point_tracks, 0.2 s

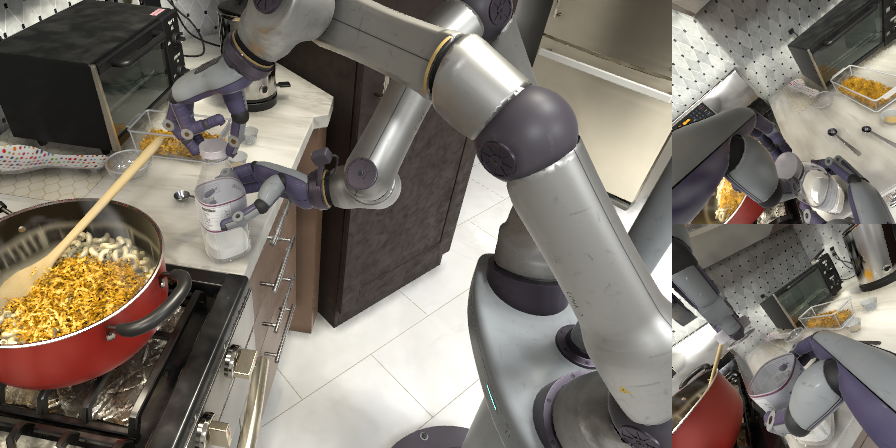R -184 -25 786, -83 53 -16, -49 -58 65, 61, tips 16 14 137, 26 91 138, 5 91 138, -15 92 134. L -179 -115 718, -7 76 65, 98 17 -9, 33, tips 16 -25 136, 25 -75 138, 5 -75 137, -11 -28 71. Camera 579, 6 -77 -64
0: (283.6, 169.1, 0.806)
1: (228.5, 222.1, 0.760)
2: (211.3, 193.8, 0.813)
3: (0.016, 0.014, 0.137)
4: (0.026, 0.091, 0.138)
5: (0.005, 0.091, 0.138)
6: (-0.015, 0.092, 0.134)
10: (203.6, 64.4, 0.640)
11: (229.8, 146.6, 0.716)
12: (194.7, 141.1, 0.720)
13: (0.016, -0.025, 0.136)
14: (0.025, -0.075, 0.138)
15: (0.005, -0.075, 0.137)
16: (-0.011, -0.028, 0.071)

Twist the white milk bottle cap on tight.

0: (283.4, 169.2, 0.805)
1: (226.4, 219.2, 0.765)
2: (212.6, 196.2, 0.808)
3: (0.016, 0.026, 0.136)
4: (0.027, 0.085, 0.138)
5: (0.005, 0.086, 0.137)
6: (-0.016, 0.089, 0.133)
10: (203.8, 67.0, 0.643)
11: (225.1, 148.0, 0.719)
12: (199.9, 144.1, 0.722)
13: (0.020, -0.046, 0.131)
14: (0.025, -0.065, 0.136)
15: (0.005, -0.068, 0.135)
16: (-0.011, -0.028, 0.070)
